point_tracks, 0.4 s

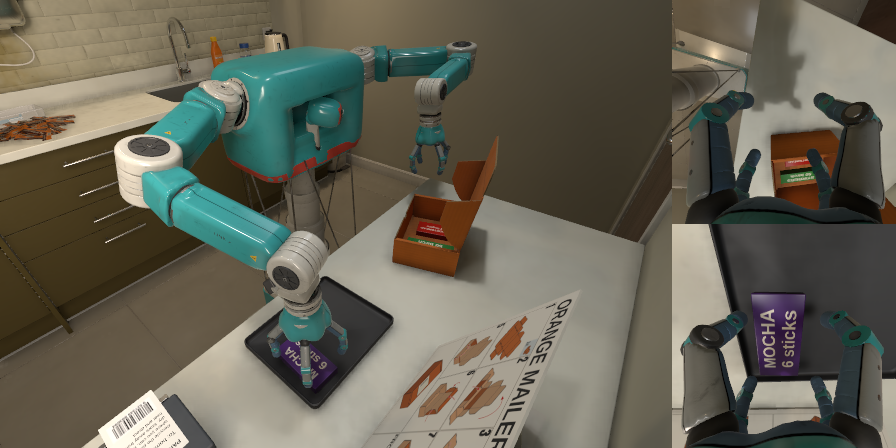R -48 227 602, 3 81 59, 100 -4 1, 101, tips 0 -57 123, 57 0 123, 0 57 123, -57 0 123. L 283 -177 1012, 14 83 54, 92 -30 23, 86, tips 0 49 123, 50 0 123, 0 -50 123, -49 0 123. Base. Camera 1377, -3 -81 -58
0: (302.5, 304.7, 0.531)
1: (274.3, 350.6, 0.601)
2: (341.7, 347.6, 0.602)
3: (0.000, -0.057, 0.123)
4: (0.057, 0.000, 0.123)
5: (0.000, 0.057, 0.123)
6: (-0.057, 0.000, 0.123)
10: (429.2, 125.2, 0.947)
11: (443.5, 159.8, 1.025)
12: (413.3, 169.0, 1.000)
13: (0.000, 0.049, 0.123)
14: (0.050, 0.000, 0.123)
15: (0.000, -0.050, 0.123)
16: (-0.049, 0.000, 0.123)
base: (0.000, 0.000, 0.000)

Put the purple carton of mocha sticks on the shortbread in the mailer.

0: (305.8, 310.9, 0.544)
1: (277.6, 355.3, 0.614)
2: (343.9, 352.3, 0.615)
3: (0.000, -0.058, 0.123)
5: (0.000, 0.058, 0.123)
6: (-0.058, 0.000, 0.123)
14: (0.050, 0.000, 0.124)
15: (0.000, -0.050, 0.124)
16: (-0.050, 0.000, 0.124)
